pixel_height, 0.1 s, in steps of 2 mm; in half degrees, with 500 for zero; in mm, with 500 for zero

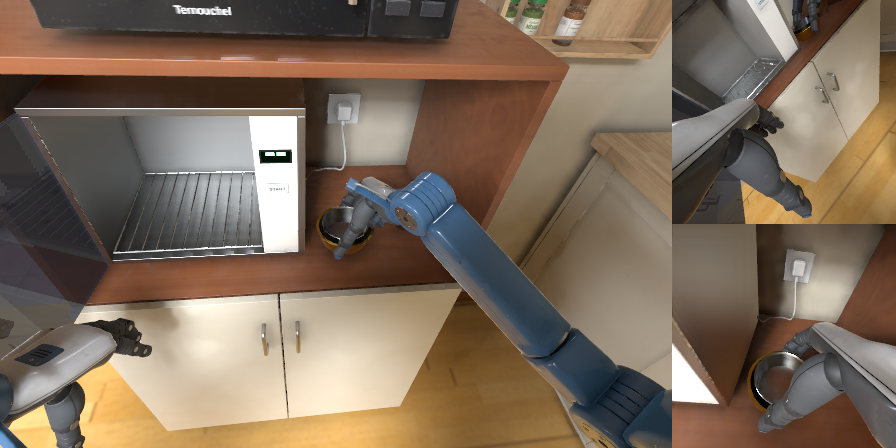R 60 604 593, -44 89 7, 15 0 99, 117, tips 21 -6 178, 33 135 178, 9 130 178, -14 57 88, -30 57 79. L -322 631 221, 0 100 1, -23 1 -97, 136, tips 21 16 175, 30 -149 177, 6 -149 178, -18 -150 173, -40 -147 146. Camera 1445, 5 71 71, 100 -6 0

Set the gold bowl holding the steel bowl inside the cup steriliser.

R344226420500500500484t500511502i499493501m500494499r500501496l500501497 L109394407500500500500t500500500i500500500m500500500
